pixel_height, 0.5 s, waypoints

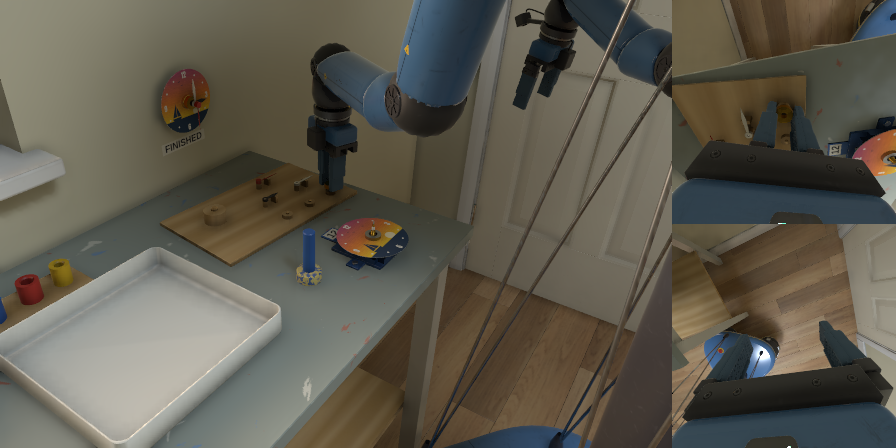R 429 397 1171, -10 99 14, 71 -3 71, 94. L 2 509 977, 0 100 -1, 58 0 -82, 23. Base. Camera 544, 1 53 85, 100 -2 0

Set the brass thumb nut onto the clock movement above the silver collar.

R532095147 L348161116500445500497 B500500500
